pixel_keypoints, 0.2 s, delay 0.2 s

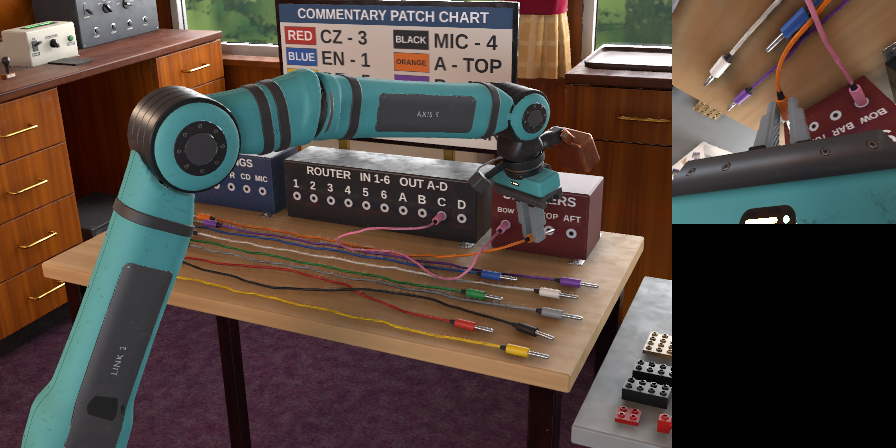R 335 14 1479, 23 85 47, -56 -28 78, 13. Camera 648, -5 -93 -36

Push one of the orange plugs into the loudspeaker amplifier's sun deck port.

R697427514706518523695516512
